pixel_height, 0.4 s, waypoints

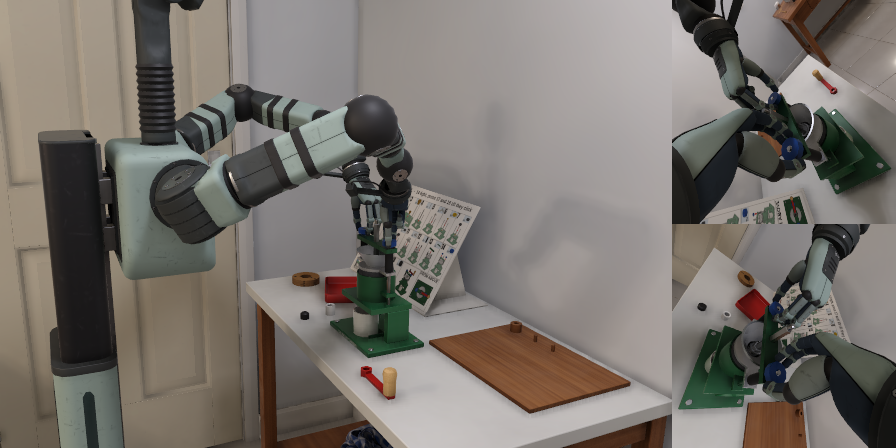R 113 366 1343, -1 100 -1, 14 1 99, 31, tips 12 19 105, 20 61 105, 5 62 105, -9 36 47. L 66 368 1449, 0 100 1, -56 -1 83, 31, tips 12 -17 104, 20 -61 105, 5 -60 105, -8 -36 47. Base. Camera 609, 0 24 97, 100 0 0

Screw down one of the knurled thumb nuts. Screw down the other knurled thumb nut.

R388239242502397501497t500502500i500498500m501496500r501497509 L364227242499405500496t500496500i500501500m500501500r500502507 B500500500
